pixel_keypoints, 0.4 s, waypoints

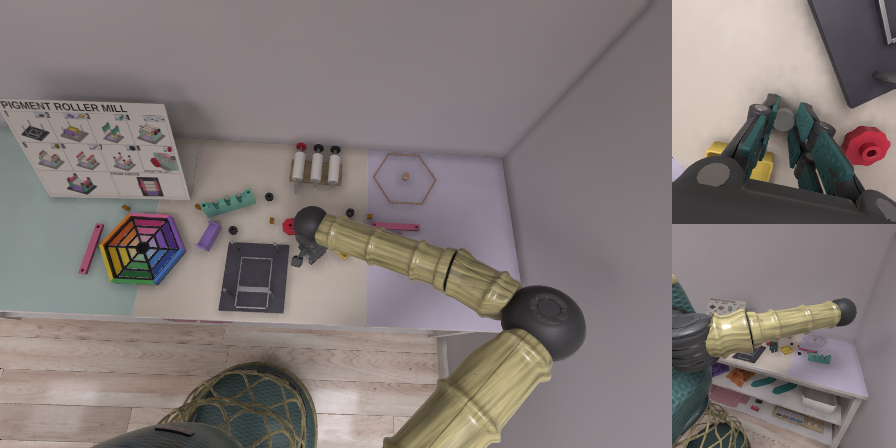R -70 84 1007, -6 36 93, -67 -71 23, 22. Base. Camera 1000, 5 -35 -93

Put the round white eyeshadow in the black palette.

R466506414471535425464522423 B500500500
